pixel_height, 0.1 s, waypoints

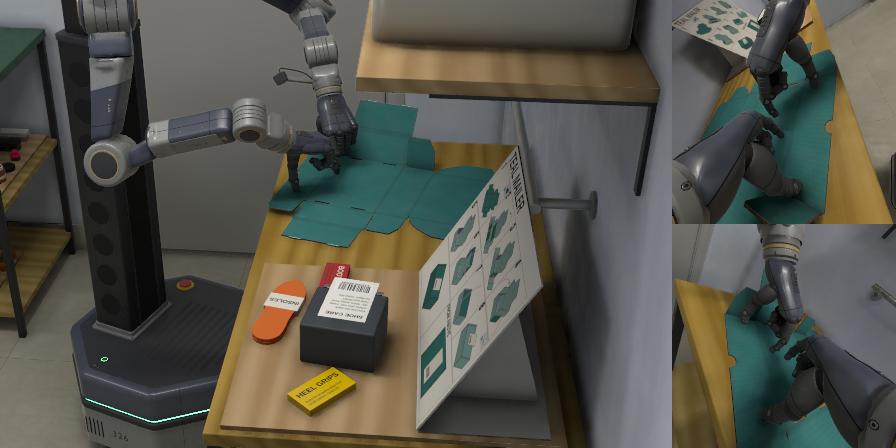R -35 956 1839, 21 97 14, 80 -25 54, 57, tips 17 -4 124, 15 92 125, 6 44 74, -10 41 66, -22 39 59. L -6 969 1936, 0 100 -1, -32 1 95, 49, tips 14 -2 124, 15 -88 126, 6 -44 69, -9 -40 61, -20 -39 55. Base. Camera 985, 0 50 86, 100 -1 0

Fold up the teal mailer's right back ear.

R329176033500505500493t497508501i500499500m500500500r500500499l500500500 L330163007501501500497t502496500i501500500m500500499r499499498l500500499 B500500500
